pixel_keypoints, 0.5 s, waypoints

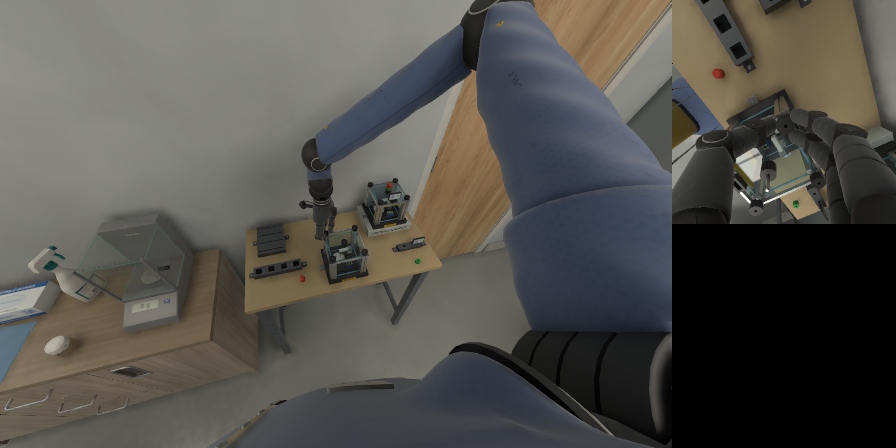R -43 31 900, 2 61 79, 29 -76 58, 16, tips 0 -21 177, 15 18 178, -15 18 179. Base. Head -14 48. Camera 858, 0 -67 -75

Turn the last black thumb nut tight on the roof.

R484480503486513508490508492t500524490i500482493m500484493 B500500500 E500500
